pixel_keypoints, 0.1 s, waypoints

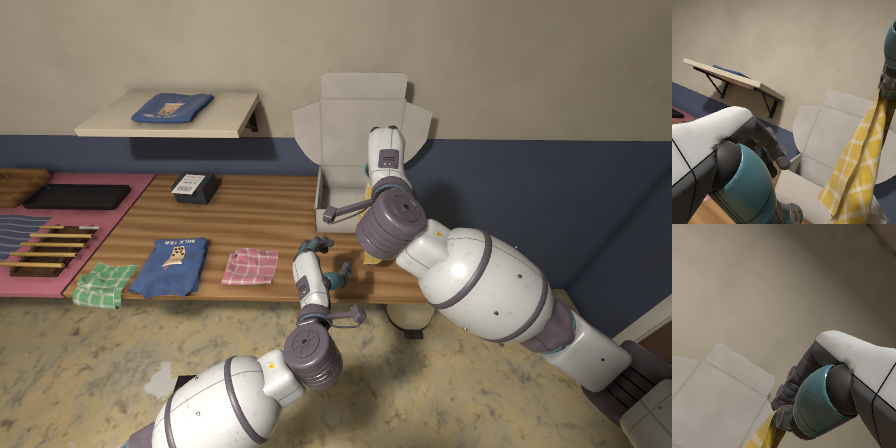R 98 -146 660, 13 -14 98, 9 -98 -15, 0, tips 20 48 154, 30 63 155, 6 60 154. L -1 77 710, 46 -21 86, 67 72 -18, 45, tips 22 -25 153, 30 -91 154, 6 -91 155. Base. Head 0 43. Camera 1504, 0 -73 -68

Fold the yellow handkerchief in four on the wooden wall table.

R546390499543408500545390499t503517494i499488495m500495498 L485573500519559503495532507t500501500i500500500m500500500 B500500500 E499500
